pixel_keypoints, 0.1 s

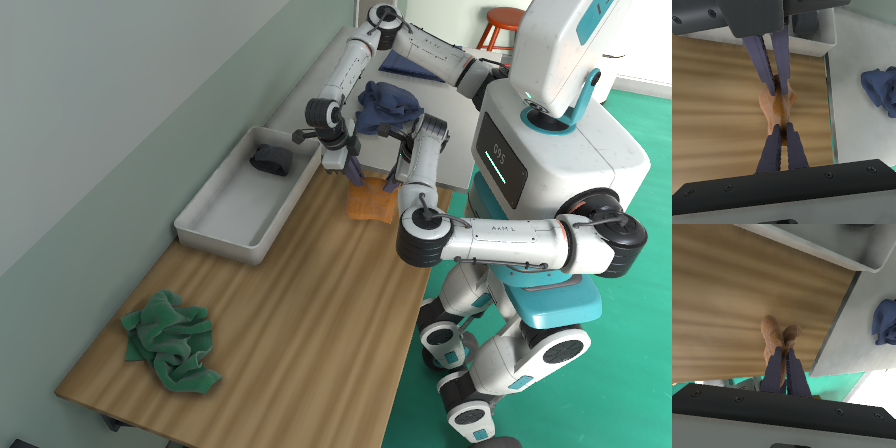R 56 -115 1329, 33 47 82, 23 -88 41, 9. L 135 -99 1317, -23 36 90, 23 -88 41, 10. Base. Camera 1788, 3 -71 -70

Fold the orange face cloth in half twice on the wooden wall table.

R506390500520437501522426499 L569407500553435499552446501 B500500500
